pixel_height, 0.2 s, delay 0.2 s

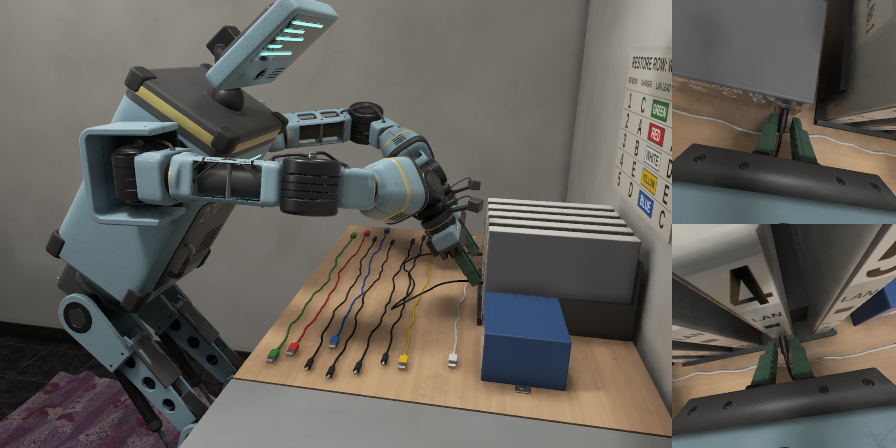R 287 442 1185, 55 82 -12, -23 1 -97, 19. L 342 465 1440, 56 82 -13, -23 0 -97, 19. Base. Camera 509, 0 27 96, 100 -1 0

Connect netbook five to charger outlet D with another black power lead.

R455265091500505499500 L459237067500494499500
